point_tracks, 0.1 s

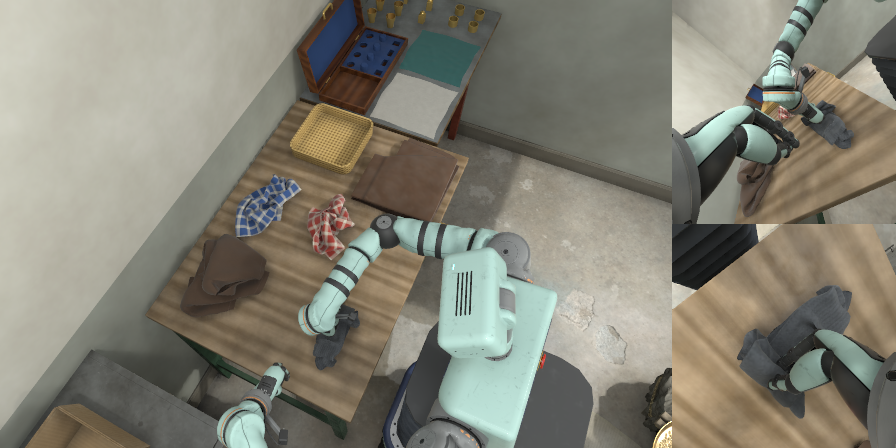R 5 254 1366, 32 -36 88, -17 89 43, 4, tips 10 25 106, 18 40 105, 3 42 106. L -125 360 1128, 12 27 96, -27 94 -23, 0, tips 12 -43 101, 22 -40 105, 3 -40 104. Base. Camera 2148, -5 -50 -86
0: (322.3, 336.7, 1.261)
1: (337.4, 309.3, 1.361)
2: (335.9, 316.1, 1.372)
3: (0.010, 0.025, 0.106)
4: (0.018, 0.040, 0.105)
5: (0.003, 0.042, 0.106)
10: (268.4, 379.4, 1.013)
11: (280.2, 381.4, 1.125)
12: (282.7, 372.8, 1.130)
13: (0.012, -0.043, 0.101)
14: (0.022, -0.040, 0.105)
15: (0.003, -0.040, 0.104)
base: (0.000, 0.000, 0.000)

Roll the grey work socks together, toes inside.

0: (326.4, 329.5, 1.272)
1: (341.6, 303.2, 1.372)
2: (340.3, 308.8, 1.381)
3: (0.017, 0.065, 0.086)
4: (0.015, 0.018, 0.092)
5: (0.005, 0.029, 0.098)
10: (268.4, 379.4, 1.013)
11: (280.2, 381.5, 1.125)
12: (282.7, 372.9, 1.130)
13: (0.008, -0.038, 0.102)
14: (0.022, -0.042, 0.105)
15: (0.003, -0.041, 0.105)
